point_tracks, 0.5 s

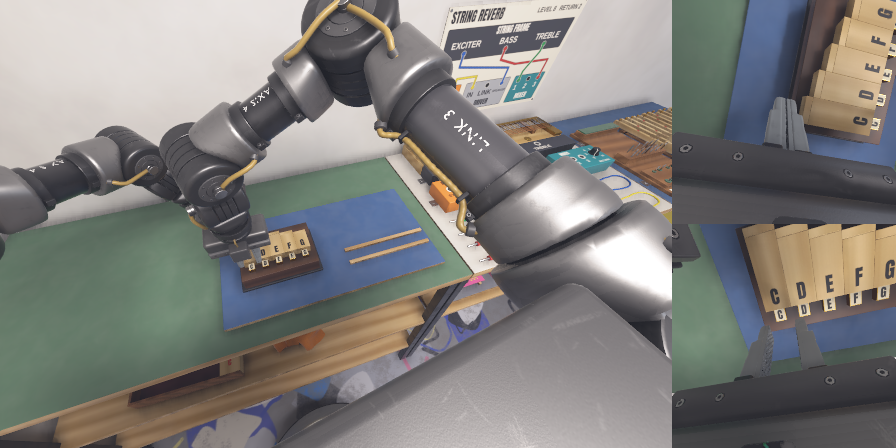R -189 76 584, -4 56 83, 95 -24 21, 27. L -240 3 682, 45 46 76, 32 72 -62, 0. Base. Camera 603, 0 -65 -76
0: (233.1, 228.2, 0.484)
1: (237.1, 260.8, 0.579)
2: (258.9, 255.1, 0.589)
10: (201.3, 199.2, 0.590)
11: (241.0, 226.9, 0.676)
12: (240.2, 221.2, 0.688)
base: (0.000, 0.000, 0.000)

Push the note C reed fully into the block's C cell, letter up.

0: (253.5, 216.8, 0.431)
1: (245.7, 257.2, 0.522)
2: (286.1, 246.6, 0.539)
10: (166.8, 183.1, 0.537)
11: (215.2, 224.7, 0.604)
12: (213.9, 201.1, 0.653)
